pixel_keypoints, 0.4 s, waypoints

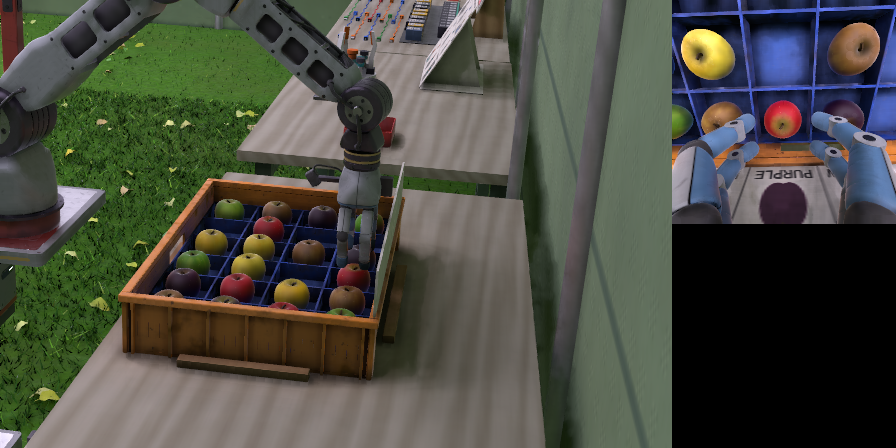R 34 46 1823, -5 93 35, 13 -34 93, 62, tips 18 -39 146, 18 39 147, -18 38 146, -18 -39 146. Base. Camera 797, 6 -93 -35

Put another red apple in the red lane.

R522455503516568505521543501t500505500i500495500m500495500r500505500 B500500500
